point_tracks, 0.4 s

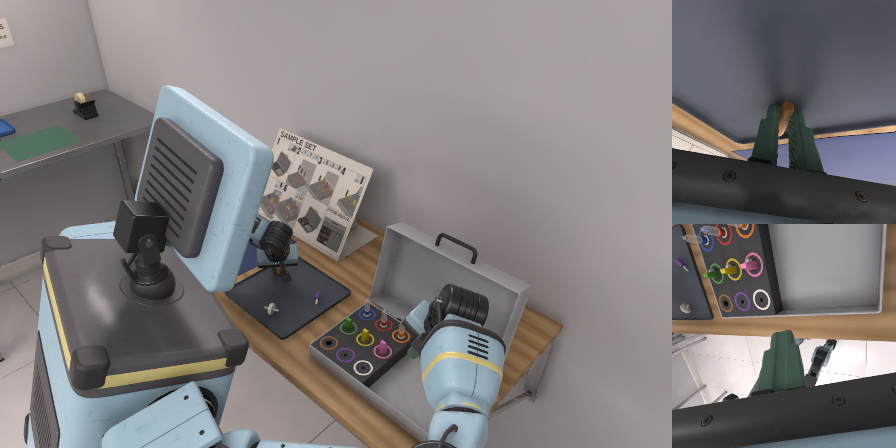R 157 251 1071, -25 53 81, 68 69 -24, 0. L -169 136 1593, -7 47 88, -99 6 -11, 11. Base. Camera 1022, 0 -83 -56
0: (438.9, 327.5, 0.974)
1: (410.6, 346.3, 1.073)
2: (417.9, 353.8, 1.069)
10: (276.4, 251.6, 1.487)
11: (272.3, 269.4, 1.591)
12: (282.8, 268.7, 1.594)
base: (0.000, 0.000, 0.000)

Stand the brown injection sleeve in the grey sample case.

0: (438.7, 327.6, 0.974)
1: (410.6, 346.3, 1.074)
2: (417.9, 353.9, 1.069)
10: (276.6, 243.4, 1.461)
11: (275.8, 264.8, 1.562)
12: (282.7, 264.0, 1.563)
